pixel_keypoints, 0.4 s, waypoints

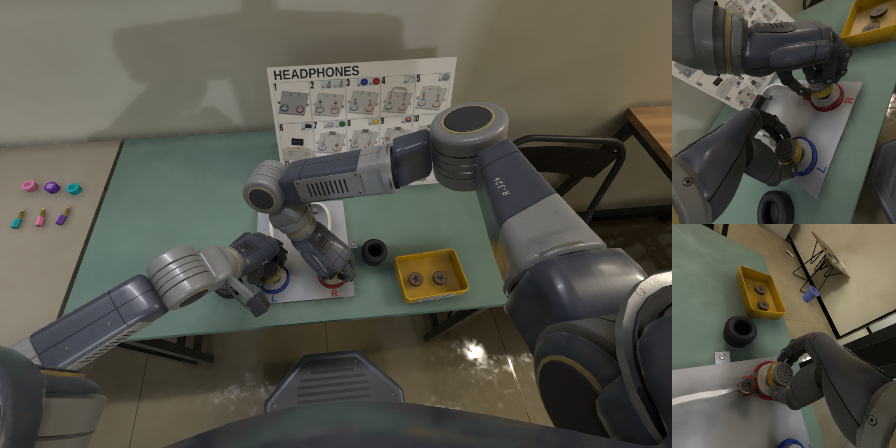R -7 89 639, 0 50 86, 82 49 -29, 36, tips 15 22 124, 24 72 125, 6 73 125, -10 43 56, -22 41 51. L -140 98 632, 0 50 86, -51 74 -43, 36, tips 14 -21 124, 24 -72 125, 6 -72 125, -10 -42 56, -22 -42 51. Base. Head -5 60. Camera 1455, 0 -50 -87

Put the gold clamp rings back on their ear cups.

R495524508488554503503570510t501517496i499492499m500492498r500500500l500500500 L421533510428581514440558503t501483496i499508498m500508498r500500500l500500500 E500499
